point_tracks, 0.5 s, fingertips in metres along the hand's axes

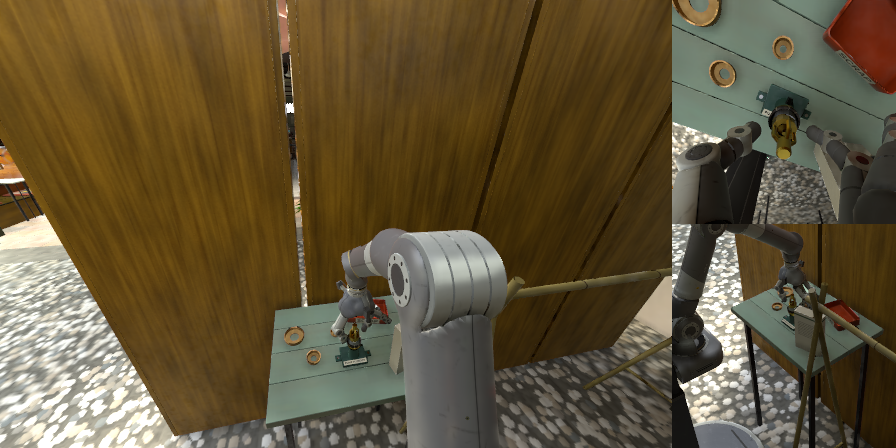R 63 366 761, 0 91 41, 86 -20 46, 61, tips 0 -43 176, 30 125 157, 0 41 178, -30 125 157. Base. Camera 776, 0 -91 -42
0: (354.8, 303.9, 0.712)
1: (343.3, 336.0, 0.743)
2: (363.0, 325.9, 0.780)
3 thumb: (0.000, -0.043, 0.176)
4 index: (0.030, 0.125, 0.157)
5 middle: (0.000, 0.041, 0.178)
6 ring: (-0.030, 0.125, 0.157)
base: (0.000, 0.000, 0.000)

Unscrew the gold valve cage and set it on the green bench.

0: (354.4, 305.9, 0.715)
1: (342.1, 335.8, 0.754)
2: (364.0, 329.1, 0.777)
3 thumb: (0.000, -0.043, 0.175)
4 index: (0.030, 0.125, 0.156)
6 ring: (-0.030, 0.125, 0.156)
